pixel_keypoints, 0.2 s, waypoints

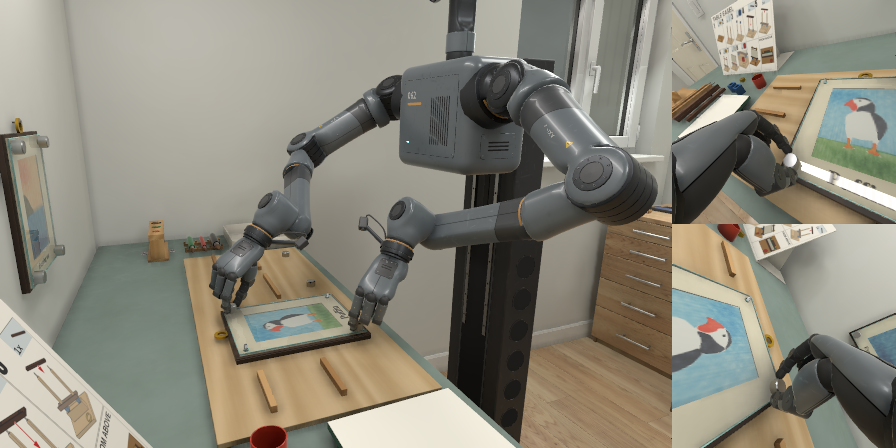R -222 167 930, -26 92 29, -51 12 -85, 9, tips 17 28 124, 25 64 125, 6 44 73, -13 40 65. L 49 187 853, -22 90 38, 37 -28 89, 10, tips 17 -27 123, 25 -65 125, 6 -43 74, -13 -40 66. Base. Camera 425, 0 -97 -23

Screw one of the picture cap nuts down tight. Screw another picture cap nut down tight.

R413542510397614497392619503t501505498i500496499m500500501r500500501 L548565509525638498524646507t501494500i500505499m500500500r500500501 B500500500
